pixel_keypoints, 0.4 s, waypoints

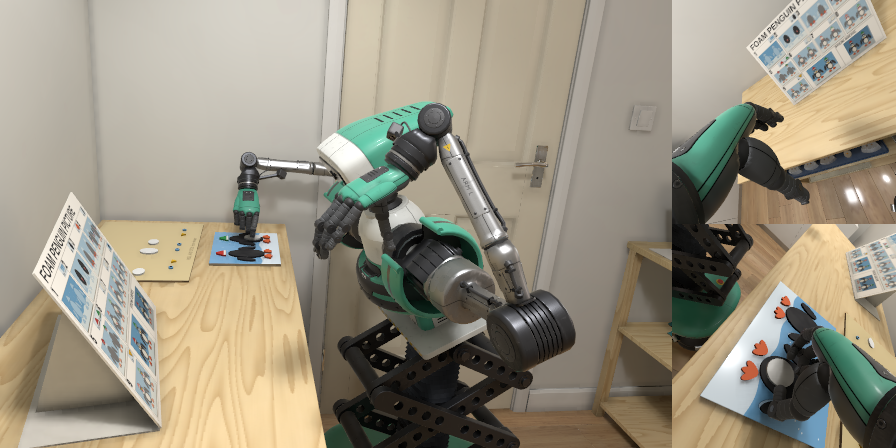R -250 34 1669, -6 94 33, 14 34 -93, 25, tips 16 19 106, 16 74 107, 7 44 70, -10 40 61, -21 39 55. L 31 34 877, -8 95 29, 95 -2 32, 96, tips 15 12 123, 21 -106 124, 4 -106 125, -13 -107 122, -28 -104 102. Base. Camera 561, 7 -95 -29

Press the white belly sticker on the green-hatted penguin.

R417456512416508516416518512t500500500i500501501m500500504r500500504l500500504 L525420500 B500500500
